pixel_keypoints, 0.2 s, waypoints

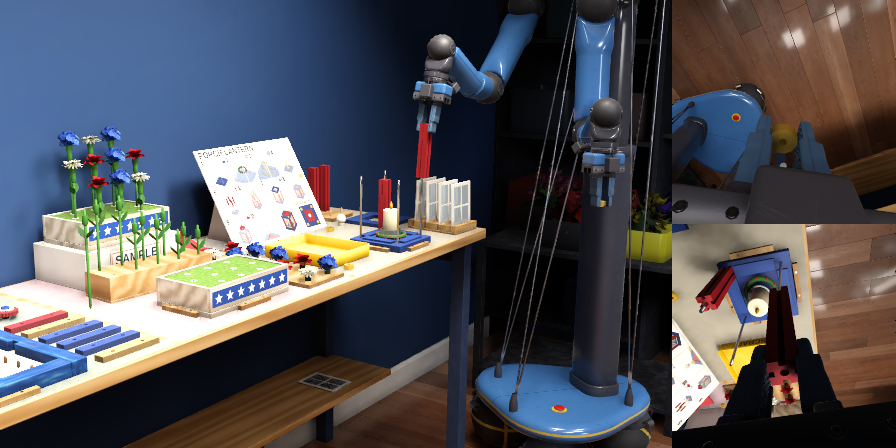R 250 -266 2519, -19 98 2, 81 16 -56, 25. L 670 -56 2298, -1 99 15, -93 4 -35, 24. Base. Camera 1425, 0 -98 -21

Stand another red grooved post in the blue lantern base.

R597296500584359500595361502 L765396499759466502765466498 B500500500
